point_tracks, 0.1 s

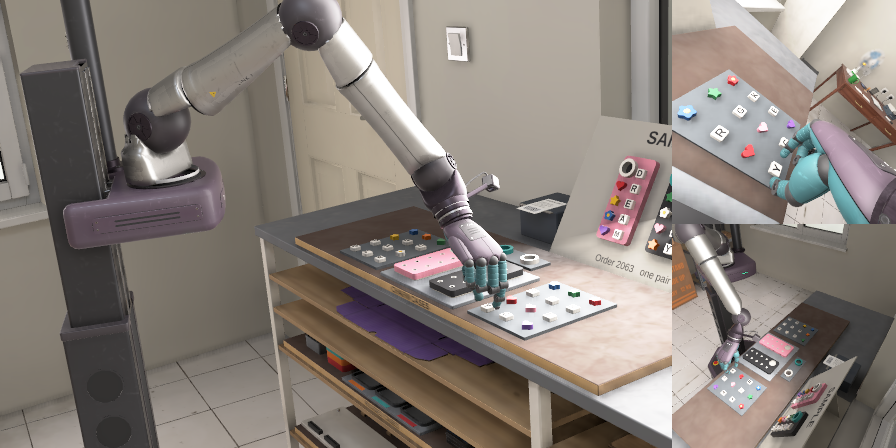R 258 125 1546, 10 95 29, 48 21 -85, 18, tips 14 24 124, 15 69 125, 6 44 74, -10 40 66, -22 39 59. Base. Camera 639, -10 -95 -29
0: (483.0, 229.3, 1.511)
1: (479.8, 293.3, 1.562)
2: (493.8, 299.4, 1.530)
3: (0.014, 0.024, 0.124)
4: (0.015, 0.069, 0.125)
5: (0.006, 0.044, 0.074)
6: (-0.010, 0.040, 0.066)
7: (-0.022, 0.039, 0.059)
base: (0.000, 0.000, 0.000)

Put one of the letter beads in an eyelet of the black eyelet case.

0: (483.4, 236.6, 1.515)
1: (480.3, 300.1, 1.566)
2: (494.2, 306.4, 1.534)
3: (0.015, 0.024, 0.124)
4: (0.015, 0.070, 0.126)
5: (0.006, 0.044, 0.075)
6: (-0.010, 0.040, 0.065)
7: (-0.021, 0.039, 0.059)
